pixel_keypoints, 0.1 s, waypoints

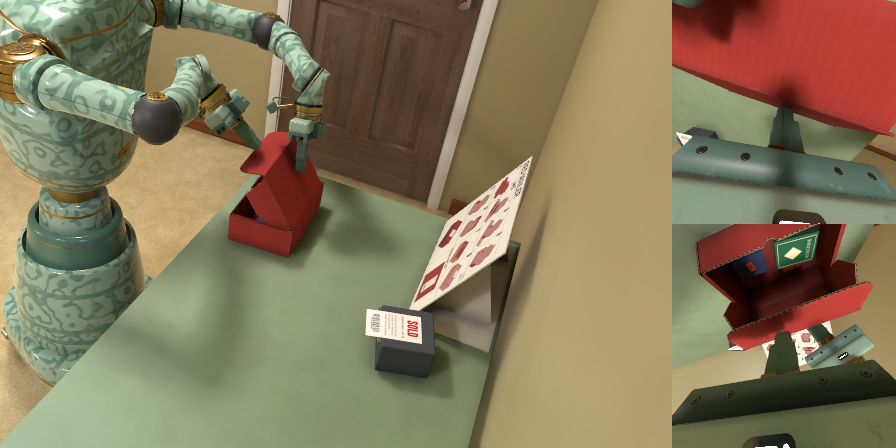R -187 -187 1631, 62 70 35, 32 -63 70, 0. L -85 -139 1695, -14 93 35, 25 -31 92, 0. Base. Camera 1830, 15 -79 -59

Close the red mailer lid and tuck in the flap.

R385319502418381502422374502 L470340500465411500463414500 B500500500
